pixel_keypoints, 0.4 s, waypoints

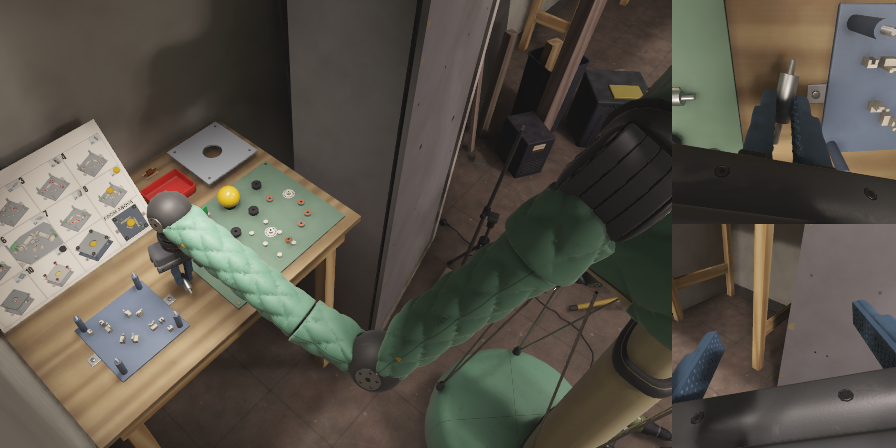R 513 122 1576, -98 -6 20, 12 -94 32, 110. L -345 120 1247, -7 68 73, -80 40 -45, 14. Base. Camera 1983, 3 -63 -78

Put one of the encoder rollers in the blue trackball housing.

R721567501677595501677530500 L314541478325594486330584483 B500500500
